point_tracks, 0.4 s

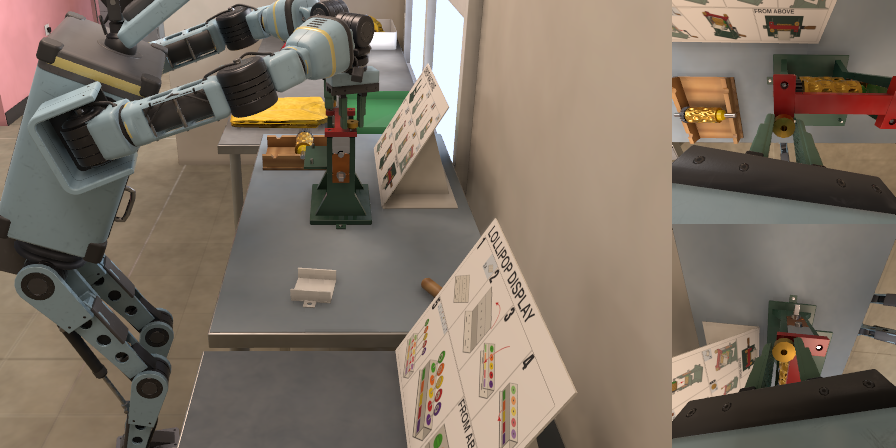R 37 -232 1608, 0 89 45, -95 15 -29, 29. L -13 -304 1747, 1 89 45, -22 44 -87, 27. Base. Camera 762, 0 -89 -45
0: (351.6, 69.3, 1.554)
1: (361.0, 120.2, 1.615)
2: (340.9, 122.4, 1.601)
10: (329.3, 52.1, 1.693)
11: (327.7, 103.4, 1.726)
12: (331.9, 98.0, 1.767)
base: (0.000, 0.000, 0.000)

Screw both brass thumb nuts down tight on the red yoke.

0: (351.5, 69.3, 1.554)
1: (358.0, 122.9, 1.598)
2: (344.0, 119.7, 1.618)
10: (329.3, 52.5, 1.694)
11: (336.7, 103.7, 1.727)
12: (323.1, 98.2, 1.768)
